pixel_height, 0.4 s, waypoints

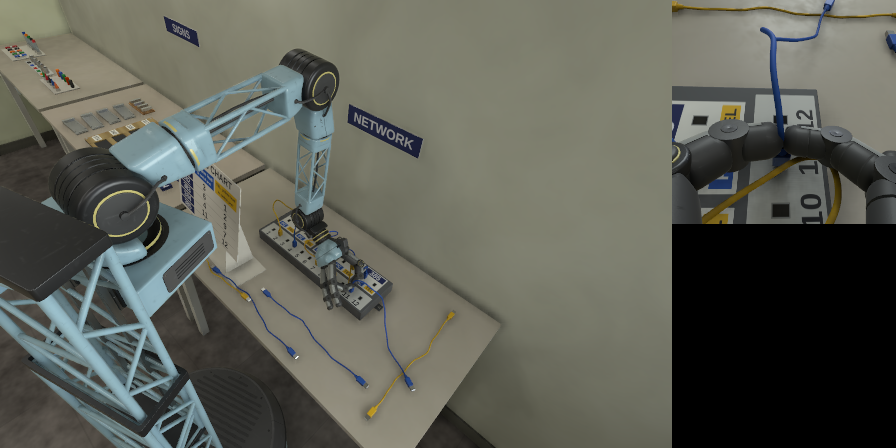R 117 970 735, 58 54 -61, -72 -1 -70, 0, tips 0 -13 157, 30 95 176, 0 9 159, -30 95 176. Base. Camera 1050, 4 69 73, 100 -6 0

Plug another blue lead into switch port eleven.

R353285081499500500500t500512494i500500500m500481490r500500500 B500500500
